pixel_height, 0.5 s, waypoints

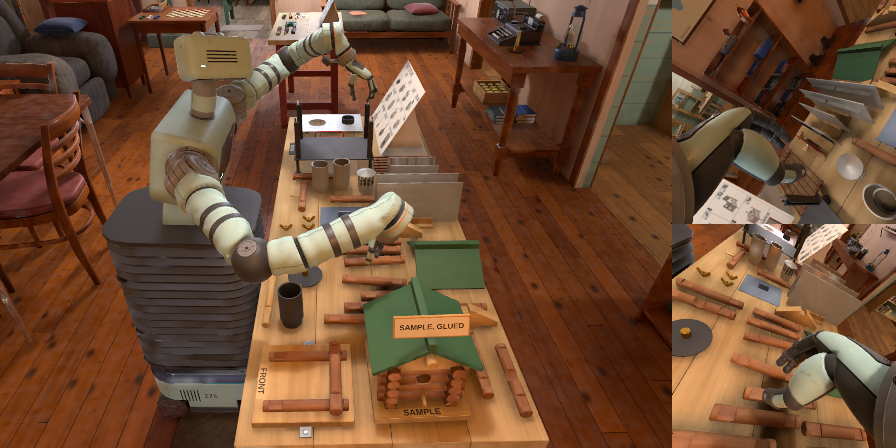R 83 691 844, -28 96 -4, 36 14 92, 33, tips 12 17 104, 18 63 106, 3 62 106. L 80 506 1409, 0 100 0, -97 0 26, 33, tips 13 -17 105, 18 -62 105, 4 -62 105. Base. Camera 836, 0 58 82, 100 0 0

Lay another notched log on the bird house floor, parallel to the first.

R375268054505471503501t500501500i500500500m500501500 L360097330500500500501t500501499i500500500m500500500 B500500500
